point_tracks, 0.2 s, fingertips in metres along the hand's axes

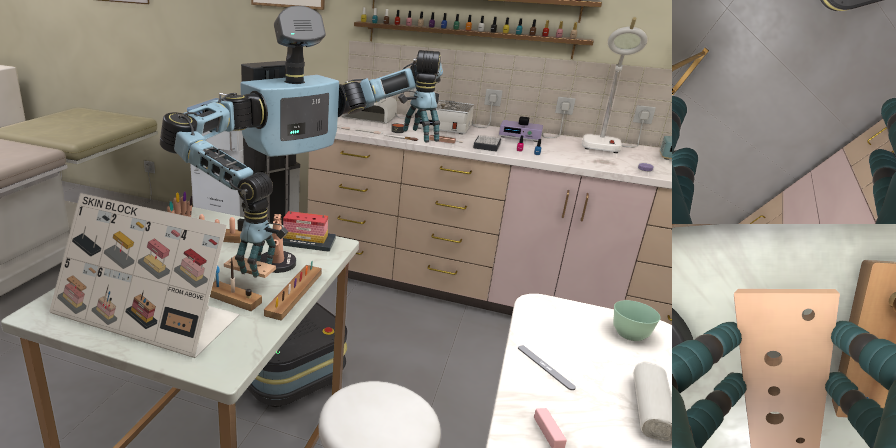R -212 109 1539, -4 91 41, -41 36 -84, 50, tips 19 -32 131, 19 35 131, -19 35 131, -19 -32 131. L 272 -293 1845, -4 91 41, -39 -39 83, 112, tips 19 66 131, 19 -66 131, -19 -66 131, -19 66 131. Base. Camera 809, 4 -91 -41
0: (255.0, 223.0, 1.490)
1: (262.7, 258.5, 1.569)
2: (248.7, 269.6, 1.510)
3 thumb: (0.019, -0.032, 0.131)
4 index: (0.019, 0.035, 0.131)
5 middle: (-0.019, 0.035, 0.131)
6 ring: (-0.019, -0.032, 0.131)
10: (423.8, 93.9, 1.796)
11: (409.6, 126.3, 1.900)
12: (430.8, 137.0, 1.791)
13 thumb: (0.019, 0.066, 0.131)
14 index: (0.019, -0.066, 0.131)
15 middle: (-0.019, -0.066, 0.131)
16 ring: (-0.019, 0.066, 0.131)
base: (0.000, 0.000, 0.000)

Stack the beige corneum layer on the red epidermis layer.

0: (253.9, 201.1, 1.468)
1: (259.3, 239.1, 1.541)
2: (250.1, 247.7, 1.493)
3 thumb: (0.019, -0.020, 0.129)
4 index: (0.019, 0.016, 0.127)
5 middle: (-0.019, 0.015, 0.127)
6 ring: (-0.019, -0.015, 0.127)
10: (423.8, 93.9, 1.796)
11: (409.6, 126.3, 1.900)
12: (430.8, 136.9, 1.791)
